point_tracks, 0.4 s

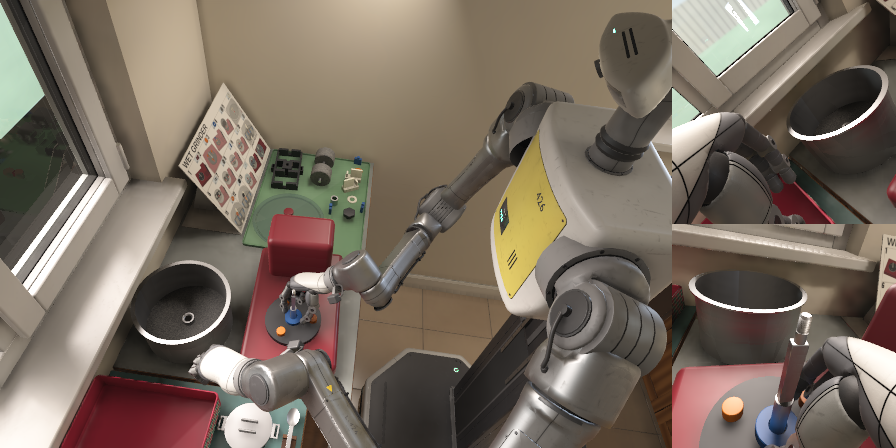R -107 229 1120, -31 84 46, -83 -47 30, 24, tips 14 23 134, 17 77 135, 7 49 68, -11 47 60. L -231 309 897, -24 57 79, 86 50 -10, 31, tips 15 -27 134, 25 -74 135, 7 -74 136, -11 -74 132. Base. Camera 1101, 8 -65 -76
0: (306.1, 276.2, 1.066)
1: (300.1, 317.6, 1.114)
2: (286.2, 308.5, 1.127)
3: (0.014, 0.023, 0.134)
4: (0.017, 0.077, 0.135)
5: (0.007, 0.049, 0.068)
6: (-0.011, 0.047, 0.060)
10: (224.2, 354.8, 0.803)
11: (232.3, 381.1, 0.895)
12: (211.6, 368.0, 0.900)
13: (0.015, -0.027, 0.134)
14: (0.025, -0.074, 0.135)
15: (0.007, -0.074, 0.136)
16: (-0.011, -0.074, 0.132)
base: (0.000, 0.000, 0.000)

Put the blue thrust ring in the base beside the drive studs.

0: (306.1, 276.3, 1.066)
1: (300.2, 317.8, 1.114)
2: (286.0, 308.4, 1.127)
3: (0.014, 0.022, 0.134)
4: (0.017, 0.078, 0.135)
6: (-0.011, 0.046, 0.061)
10: (224.0, 354.8, 0.803)
11: (232.2, 381.1, 0.895)
12: (211.5, 368.0, 0.900)
14: (0.025, -0.075, 0.135)
